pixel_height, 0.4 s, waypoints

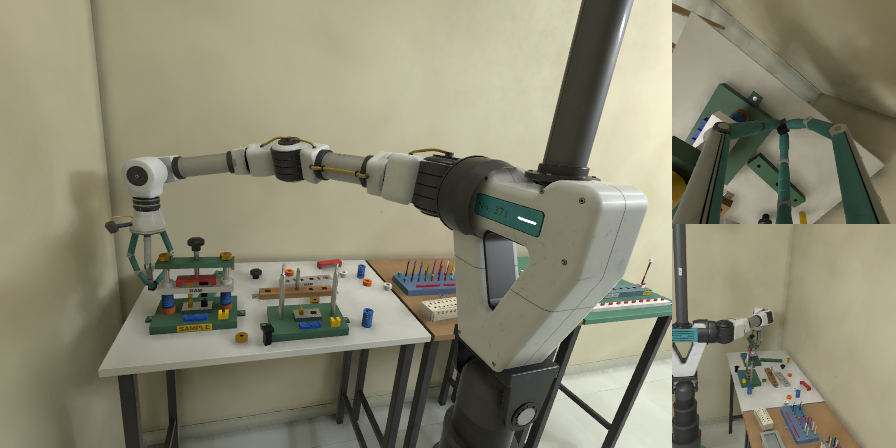R -452 440 785, 0 100 0, -41 0 91, 12, tips 0 -14 199, 9 5 199, -12 7 200. Base. Camera 515, 3 28 96, 100 -10 0

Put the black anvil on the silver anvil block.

R149251161499501499488t500509497i493496497m510489495 B500500500
